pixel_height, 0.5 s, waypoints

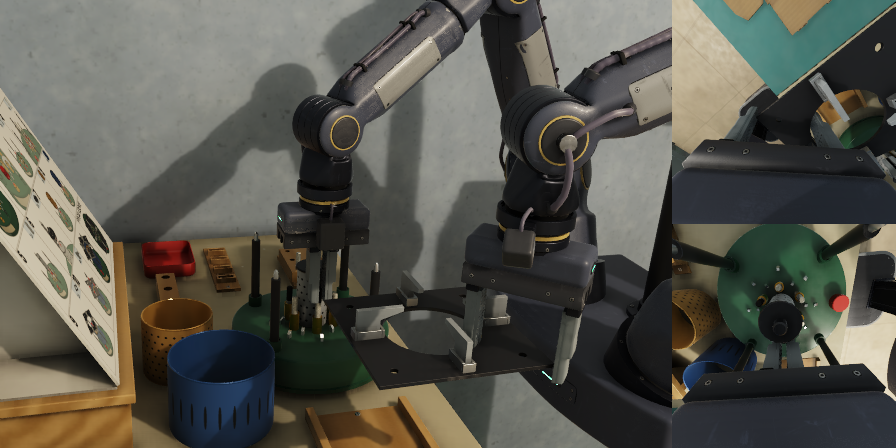R 1 434 917, 0 100 0, 96 0 28, 7. L 192 365 648, 1 100 1, -88 0 47, 75. Base. Camera 546, 2 35 94, 100 -5 0

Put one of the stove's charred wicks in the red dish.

R318227198500497502494 L515354182501500501490 B500500500
